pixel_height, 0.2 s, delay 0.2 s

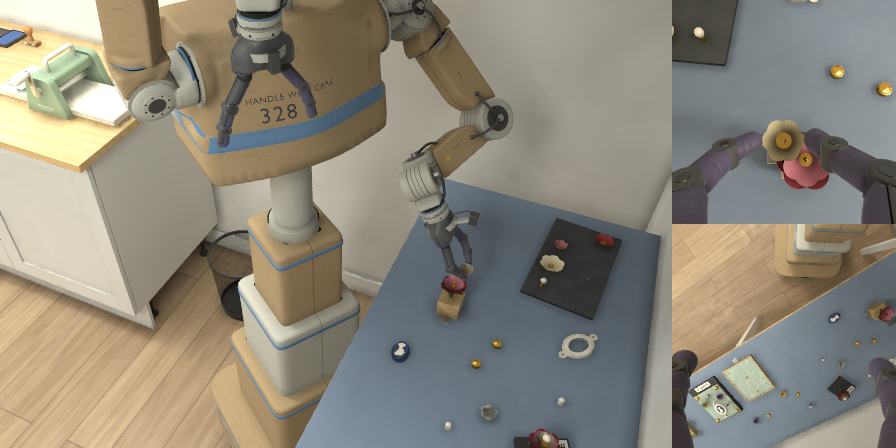R -102 540 809, 0 100 0, 85 0 52, 126, tips 0 -74 146, 0 74 147. L 281 1021 968, 48 85 -19, -37 0 -93, 31, tips 0 23 146, 0 -24 146. Base. Camera 1148, 0 68 73, 100 0 0

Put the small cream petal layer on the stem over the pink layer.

R267122608500500500500 L453273117500504500496t500498500i500502499 B500500500
